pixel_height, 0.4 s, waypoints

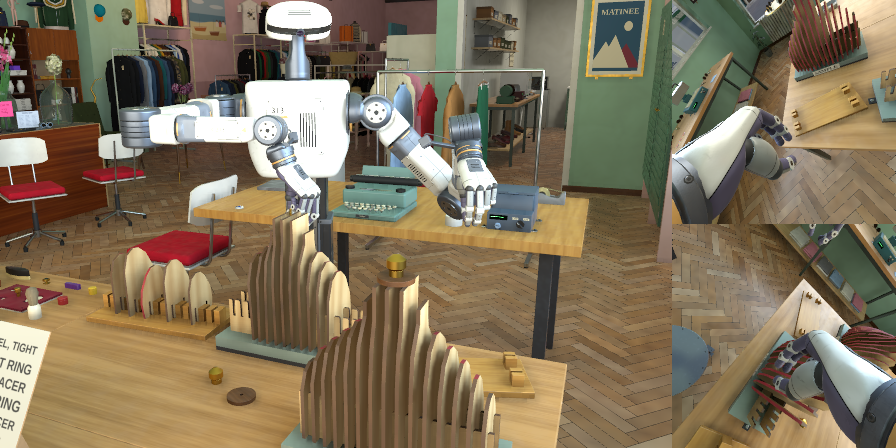R -95 355 1375, -23 97 9, 92 25 -31, 11, tips 15 34 124, 24 60 125, 6 60 125, -10 40 67, -22 39 60. L 303 345 1334, 0 100 0, -11 0 99, 23, tips 15 -28 124, 23 -66 126, 6 -66 125, -10 -40 66, -22 -39 60. Base. Camera 637, 0 26 97, 100 1 0

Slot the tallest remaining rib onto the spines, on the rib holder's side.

R234218284497499490500t500500500m499500500r500500500l500500499 L467217293500500500501t500501500i499500500m500500500r500500501l500500500 B500500500
